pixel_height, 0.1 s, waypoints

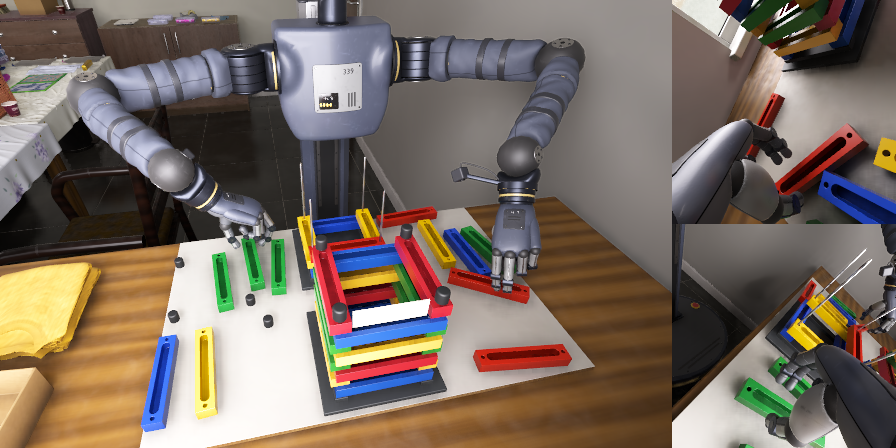R -186 509 610, 0 100 0, 95 0 31, 36, tips 15 21 124, 24 72 125, 6 72 126, -10 40 66, -22 39 60. L 314 510 506, 19 98 -8, 38 0 93, 42, tips 15 -18 124, 23 -75 126, 6 -75 126, -10 -40 66, -21 -39 60. Base. Camera 564, 0 61 79, 100 0 0

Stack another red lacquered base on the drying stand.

R249247036500500500501t500500500i500500500m500500500r500500500l500500500 L498284027500500500501t500501500i500500500m500500500r500500499l500500500 B500500500
